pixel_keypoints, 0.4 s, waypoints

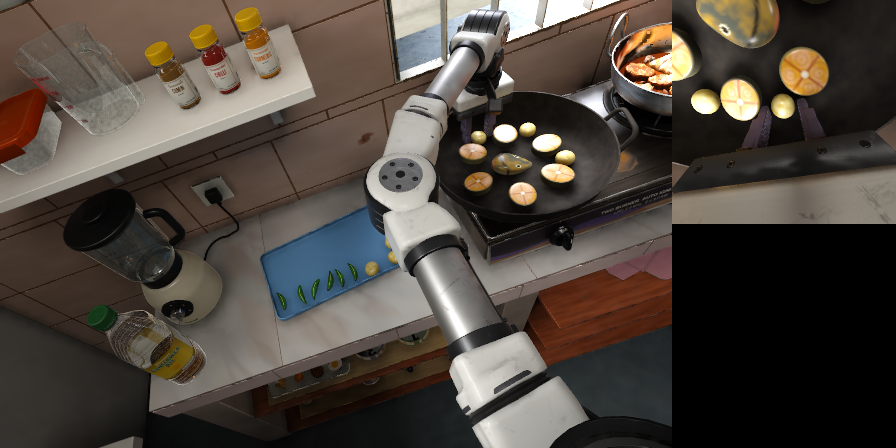R 303 -194 813, 24 58 78, -94 35 2, 38. Base. Camera 1382, -24 -58 -78

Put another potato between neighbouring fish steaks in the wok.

R642274435650346443626359443
